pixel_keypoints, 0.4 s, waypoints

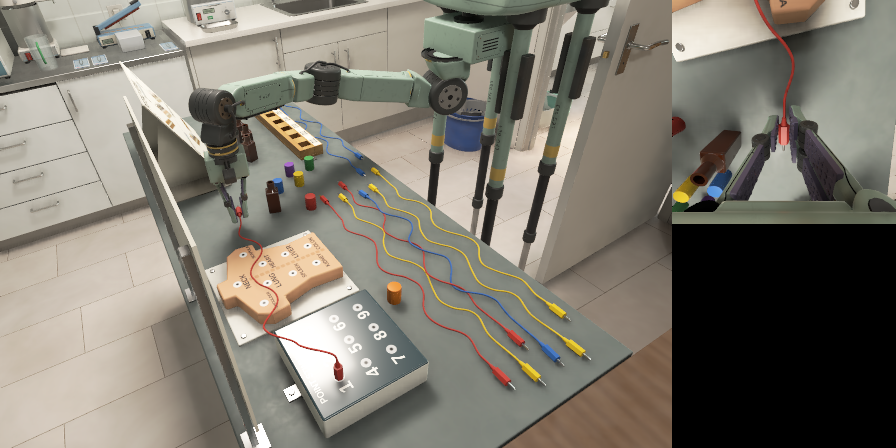R -223 -30 994, 8 82 57, -95 23 -19, 13. Base. Camera 611, -7 -79 -60

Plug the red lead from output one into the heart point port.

R377343421390431388378432396 B500500500
